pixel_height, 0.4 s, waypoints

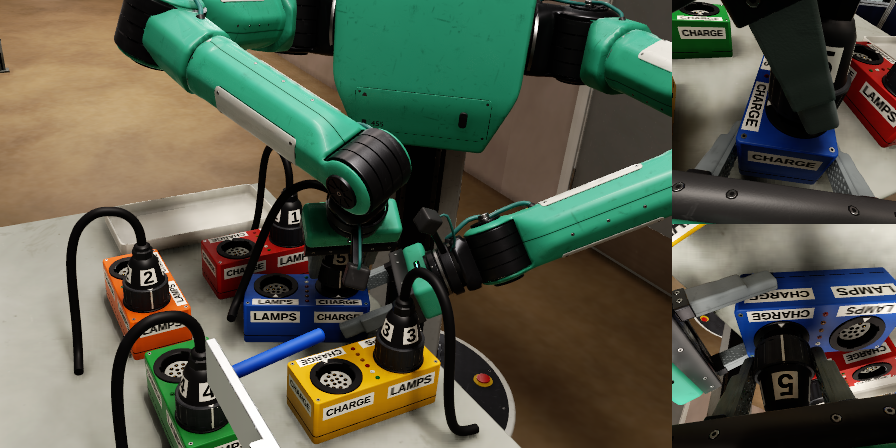R 25 477 778, -10 86 49, -98 0 -20, 54. L 41 539 772, -90 44 -5, -5 0 100, 75. Camera 567, 2 47 88, 100 -5 0

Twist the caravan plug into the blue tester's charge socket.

R338270083499504500490 L347307028500502500490
